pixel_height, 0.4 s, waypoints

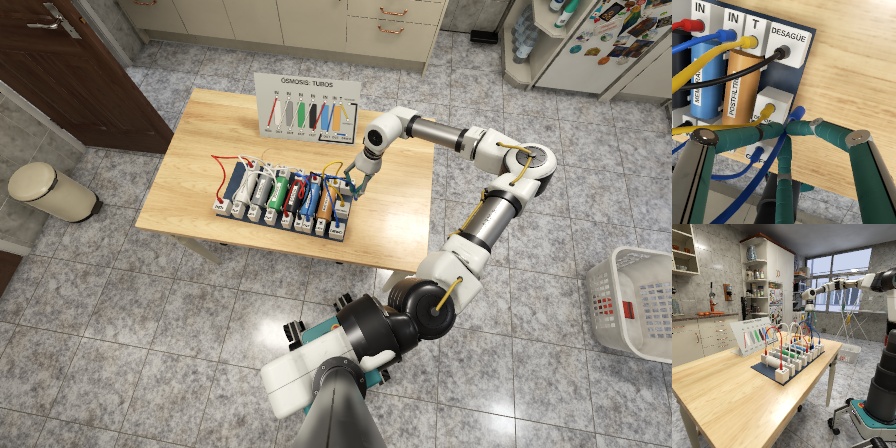R 63 964 495, -21 97 -12, 88 13 -46, 3, tips 0 -7 200, 7 5 201, -7 5 200. Base. Camera 1121, 0 93 36, 100 0 0

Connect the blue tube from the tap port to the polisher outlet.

R346198190514448485520t500521491i475486487m524486488 B500500500
